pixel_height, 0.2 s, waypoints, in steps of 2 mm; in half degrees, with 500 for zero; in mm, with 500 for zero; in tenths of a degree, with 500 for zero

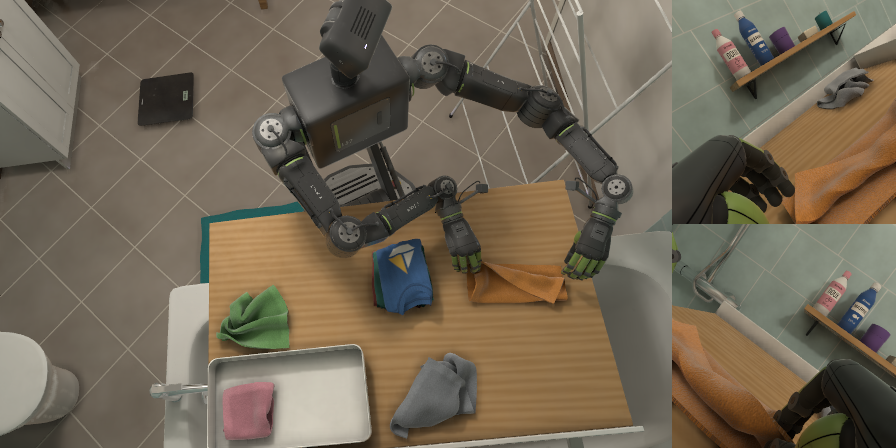R 218 1362 417, 21 82 -53, 22 -57 -79, 0, tips 17 37 124, 22 52 126, 8 50 127, -13 47 122, -28 49 109. L 451 1343 405, -31 87 -38, 32 47 82, 31, tips 15 -24 124, 21 -70 125, 4 -70 125, -13 -70 122, -27 -72 109. Base. Camera 2248, -10 92 38, 99 11 0

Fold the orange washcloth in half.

R473266443t504539478i497477489m497487493l500500500 L568260460504498495499t500501500i500500500m500500500r500500500l500500500 B500500500
